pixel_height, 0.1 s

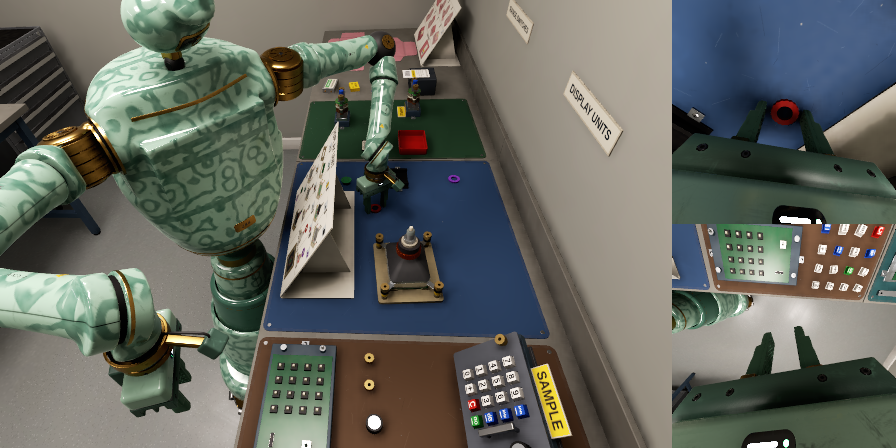R -245 536 211, 0 100 0, 23 0 -97, 30. L 81 835 890, 0 100 0, -87 0 -49, 48. Base. Camera 848, -4 71 70, 100 5 0

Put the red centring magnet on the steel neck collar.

R180390312 L374205013500500500484 B500500500
